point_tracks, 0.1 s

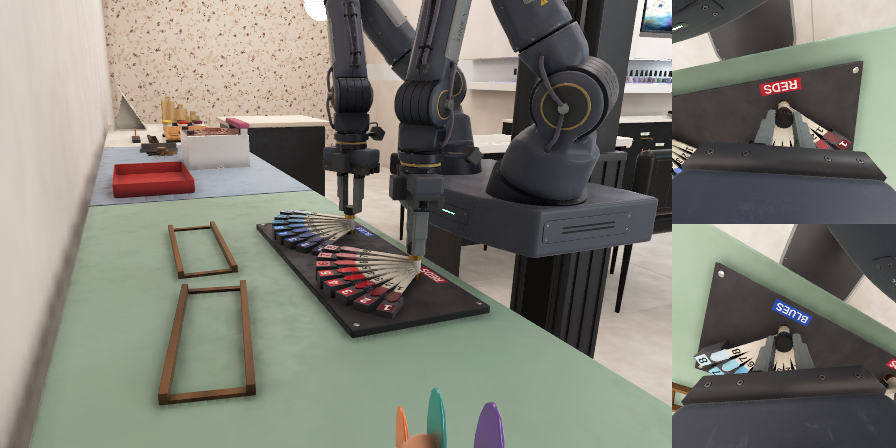R 30 -38 1082, 0 96 27, 80 17 -58, 24. L 129 34 840, -1 96 27, 11 27 -96, 24. Base. Camera 330, 1 -96 -27
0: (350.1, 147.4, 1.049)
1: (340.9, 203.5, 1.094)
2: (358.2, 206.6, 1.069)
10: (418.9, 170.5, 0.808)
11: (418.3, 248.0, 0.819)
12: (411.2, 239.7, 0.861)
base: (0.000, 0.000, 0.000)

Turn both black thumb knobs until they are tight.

0: (349.7, 147.6, 1.049)
1: (346.8, 204.2, 1.090)
2: (351.3, 206.3, 1.073)
10: (418.3, 170.0, 0.809)
11: (413.2, 244.8, 0.833)
12: (416.0, 241.4, 0.851)
